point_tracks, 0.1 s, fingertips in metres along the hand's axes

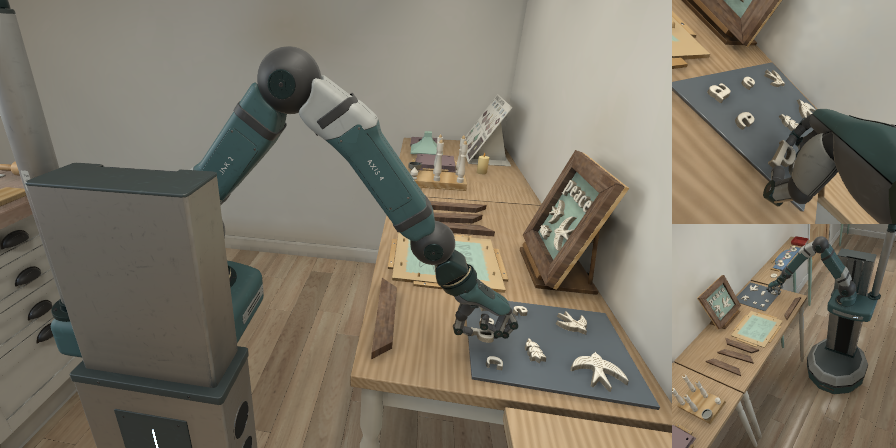R 281 221 809, 0 91 42, 99 6 -14, 22, tips 17 22 106, 17 72 107, 6 45 63. Base. Camera 1432, 1 -91 -42
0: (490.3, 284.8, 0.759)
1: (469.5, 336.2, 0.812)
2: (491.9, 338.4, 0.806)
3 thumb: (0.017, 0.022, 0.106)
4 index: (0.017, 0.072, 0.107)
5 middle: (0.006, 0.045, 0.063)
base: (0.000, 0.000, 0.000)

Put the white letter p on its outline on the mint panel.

0: (488.4, 285.8, 0.757)
1: (471.6, 337.4, 0.810)
2: (485.7, 338.9, 0.806)
3 thumb: (0.017, 0.030, 0.104)
4 index: (0.018, 0.064, 0.105)
